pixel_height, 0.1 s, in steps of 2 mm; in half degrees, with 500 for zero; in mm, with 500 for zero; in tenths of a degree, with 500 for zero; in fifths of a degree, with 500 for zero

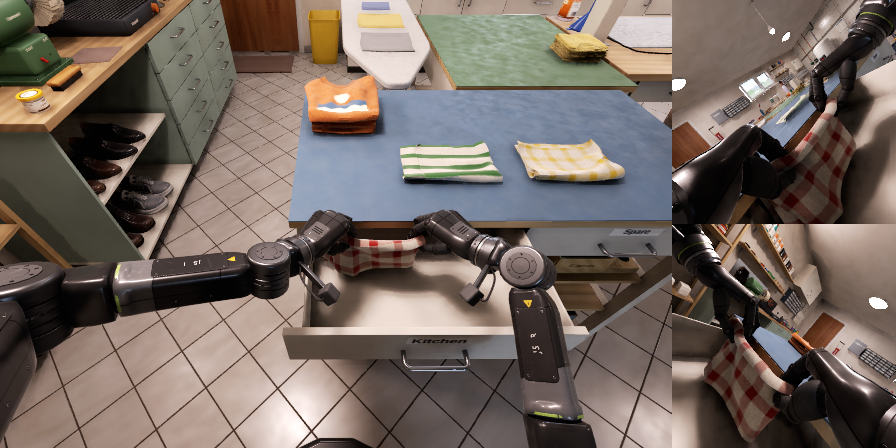R 174 534 432, -35 83 44, -52 -56 65, 0, tips 18 41 123, 21 57 126, 4 54 124, -13 49 122, -27 51 109. L 23 536 434, 34 83 44, -51 55 -66, 2, tips 19 -40 124, 22 -58 127, 4 -55 124, -13 -51 123, -28 -52 109. Base. Head 0 46. Camera 1386, 0 74 67, 100 0 0

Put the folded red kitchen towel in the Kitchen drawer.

R416245422497500498500t499514495i499488496m500497499l500500500 L345245422498500502498t498486494i498514495m500502499r501501499l500500500 B500500500
